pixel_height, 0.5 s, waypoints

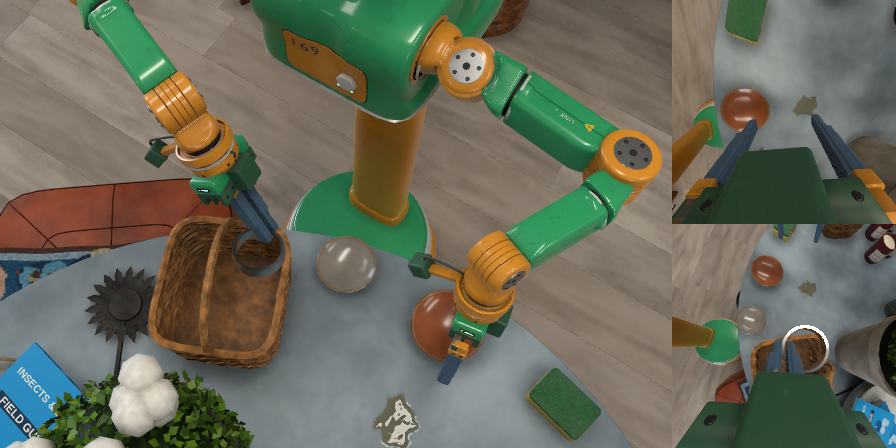R -99 864 352, 36 88 -30, -37 -16 -92, 6. L 158 956 212, -7 98 -20, -41 -21 -89, 80. Camera 1122, -1 92 38, 100 1 0

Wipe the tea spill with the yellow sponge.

R175232268506486509495 L535376121492525474500
